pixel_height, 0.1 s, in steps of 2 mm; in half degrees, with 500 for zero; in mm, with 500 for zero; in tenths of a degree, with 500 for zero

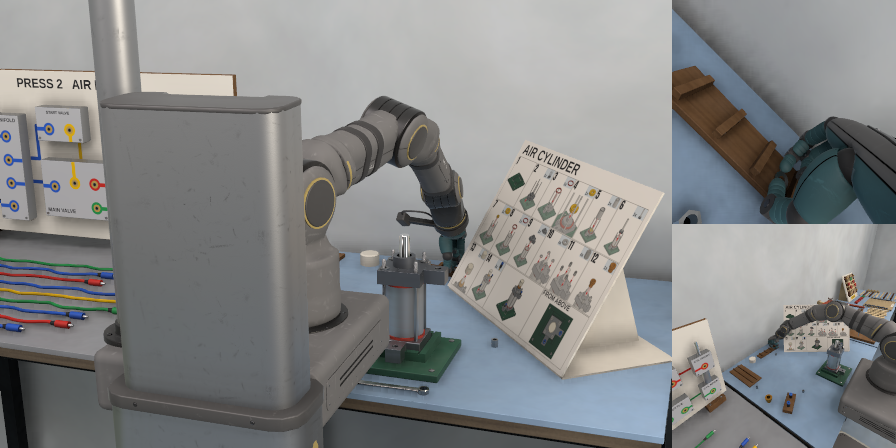R 208 609 1786, 0 100 0, 41 0 91, 3, tips 15 27 90, 16 50 91, 5 36 57. Base. Camera 1414, -1 27 96, 100 2 0

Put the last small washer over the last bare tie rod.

R451271402500500500497t500505498i500495498m500500498
